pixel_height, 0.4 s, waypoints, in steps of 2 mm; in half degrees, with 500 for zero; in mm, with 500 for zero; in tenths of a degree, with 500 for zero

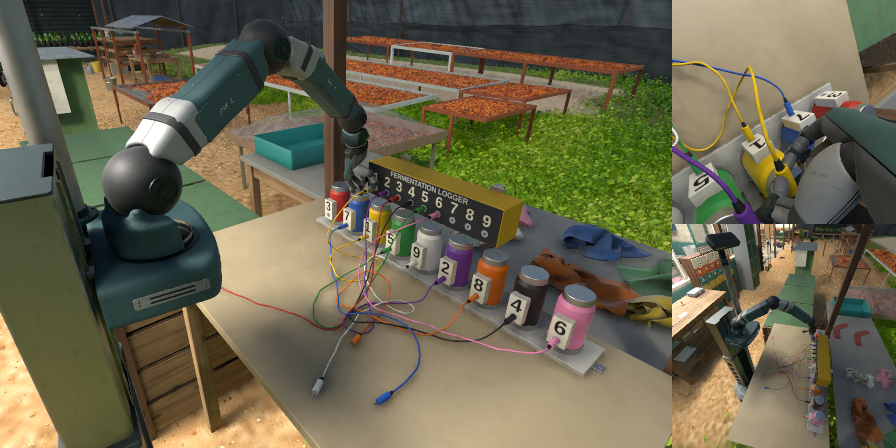R 105 468 1114, 65 75 -13, -56 58 58, 0, tips 18 34 105, 19 58 107, 6 40 64. Base. Camera 1540, 0 46 89, 100 0 0

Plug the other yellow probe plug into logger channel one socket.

R372191537500500500500t500506496i501490495m500500500 B500500500
